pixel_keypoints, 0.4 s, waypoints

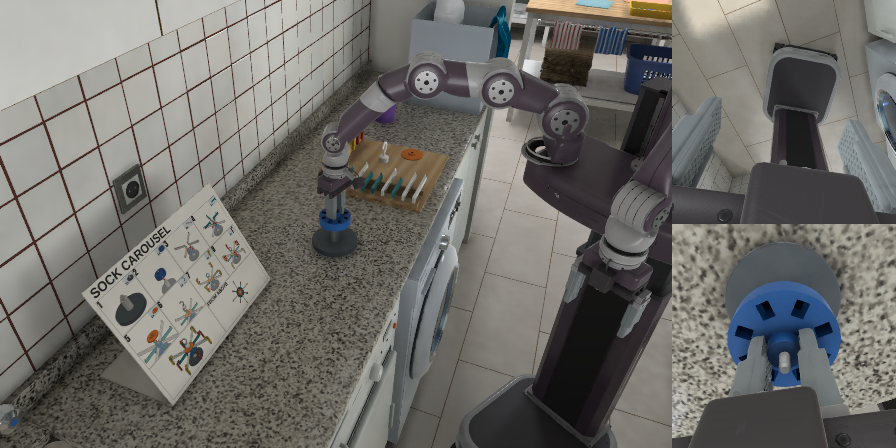R -2 -35 1491, 0 81 59, 60 -47 65, 25. L 462 153 958, 0 80 59, -60 -48 64, 94. Base. Camera 971, 0 -80 -59

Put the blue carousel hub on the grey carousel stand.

R498430504496487510501482499 L780550500731601500789657500 B500500500
